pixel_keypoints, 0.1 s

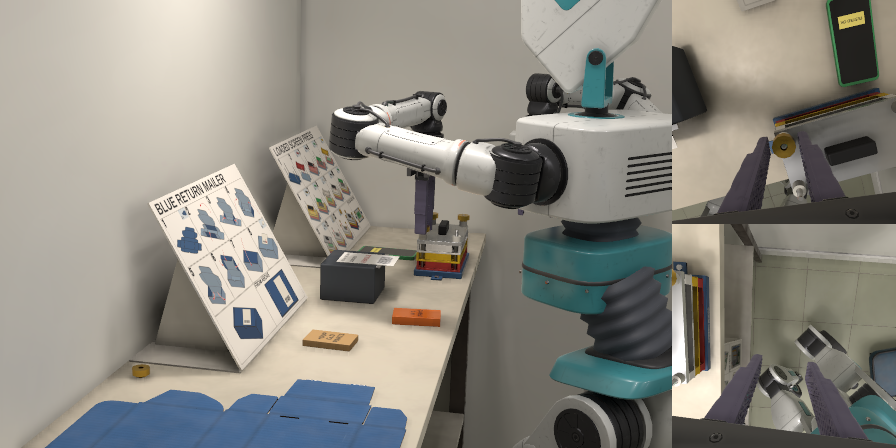R 431 -30 2018, -1 98 22, 95 8 -29, 54. L 189 5 2030, -2 97 22, 36 -20 91, 35. Base. Camera 561, 1 -97 -22

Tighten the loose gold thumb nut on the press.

R702395500 L588420500583497501588507499 B500500500
